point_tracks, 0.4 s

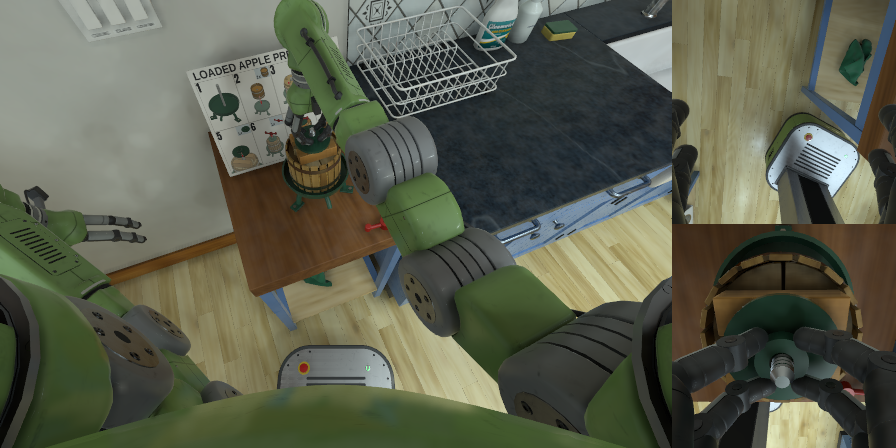R -57 -219 730, 1 48 88, 92 -35 18, 16, tips 19 -18 144, 18 14 143, -18 12 142, -18 -13 143. L -483 51 617, 3 33 94, 87 -48 14, 126, tips 18 74 147, 18 -74 147, -18 -74 147, -18 74 147. Base. Head 0 62. Camera 1561, 0 -47 -88
0: (307.7, 91.3, 0.625)
1: (305.0, 135.8, 0.727)
2: (318.7, 131.4, 0.734)
3: (0.019, -0.018, 0.144)
4: (0.018, 0.014, 0.143)
5: (-0.018, 0.012, 0.142)
6: (-0.018, -0.013, 0.143)
10: (46.8, 229.8, 0.504)
11: (135.5, 230.9, 0.627)
12: (66.7, 265.2, 0.607)
13: (0.018, 0.074, 0.147)
14: (0.018, -0.074, 0.147)
15: (-0.018, -0.074, 0.147)
16: (-0.018, 0.074, 0.147)
base: (0.000, 0.000, 0.000)
head: (0.000, 1.083)

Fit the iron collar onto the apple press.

0: (307.6, 90.7, 0.624)
1: (307.4, 134.5, 0.727)
2: (316.2, 131.7, 0.732)
3: (0.018, -0.018, 0.145)
4: (0.018, 0.012, 0.144)
5: (-0.018, 0.012, 0.144)
6: (-0.018, -0.012, 0.144)
10: (46.7, 229.8, 0.504)
11: (135.5, 231.0, 0.627)
12: (66.6, 265.3, 0.607)
